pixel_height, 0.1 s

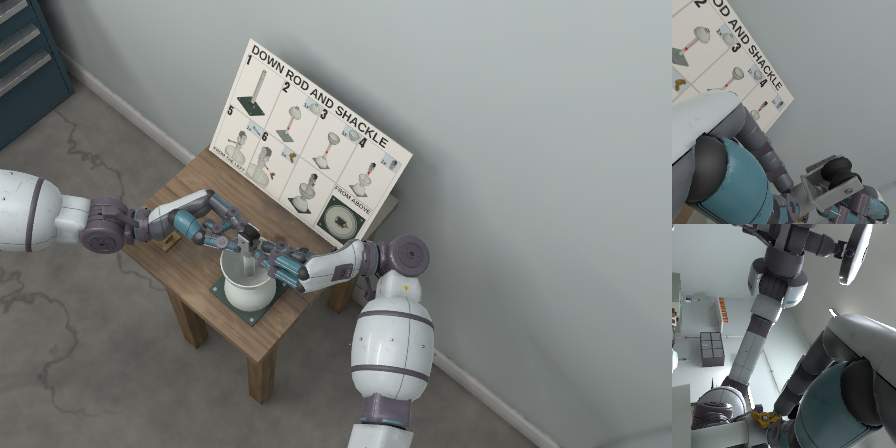R -7 1123 462, -88 19 44, -46 -56 -68, 0, tips 22 44 153, 25 73 155, 9 55 81. L -62 1143 491, 83 -2 -56, -56 0 -83, 0, tips 22 -46 153, 24 -71 154, 9 -56 79. Base. Camera 1368, 10 90 42, 99 -11 0

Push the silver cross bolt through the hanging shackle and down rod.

R266250244500500500503t500498500i499503500m500501506 L237238225500500500501t502484494i502515494m500501501 B500500500
